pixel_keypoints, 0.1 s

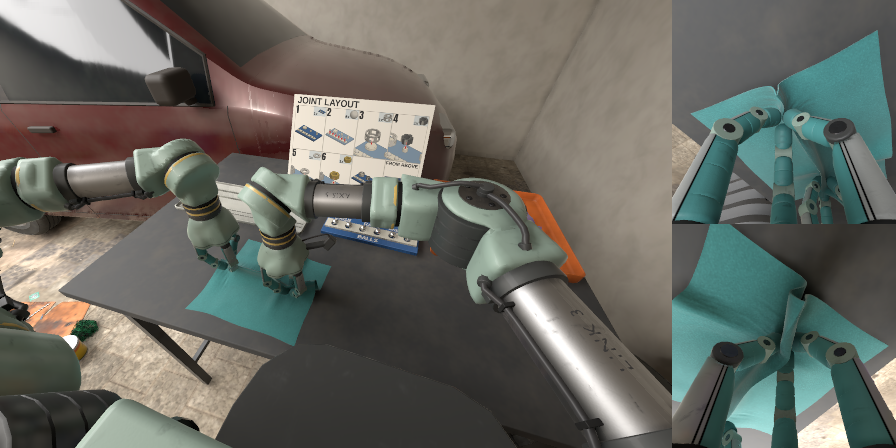R -98 136 536, 0 74 67, -26 65 -72, 5, tips 0 -9 147, 9 7 147, -9 7 147. L -243 88 561, 0 74 67, 27 -64 72, 4, tips 0 8 147, 9 -6 148, -9 -6 147. Base. Head 18 42. Camera 483, 0 -74 -67

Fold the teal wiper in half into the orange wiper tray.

R446530488455582486452593494t500504498i499498499m501497499 L373492485394548483388557492t500496498i499502499m501501500 B500500500
